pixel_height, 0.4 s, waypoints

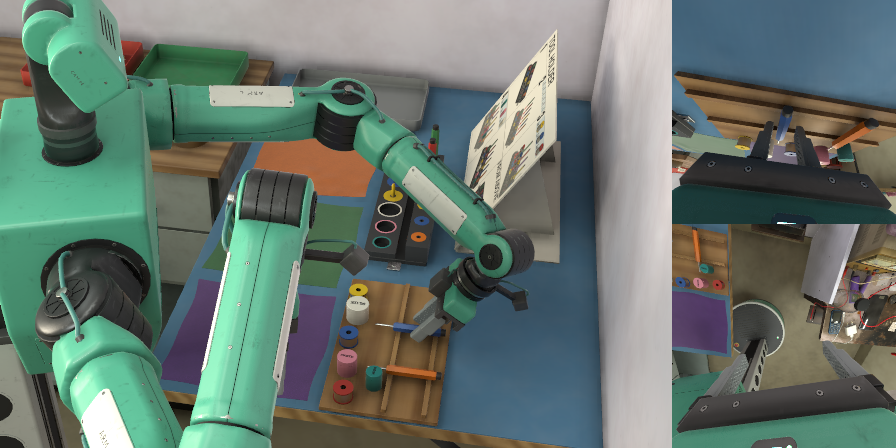R -79 824 843, -8 100 -1, 16 0 -99, 110. L 141 1124 1202, -57 82 10, -18 -1 -98, 31. Base. Camera 1158, 0 60 80, 100 0 0

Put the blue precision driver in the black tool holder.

R267347334 L420329025500500500500 B500500500
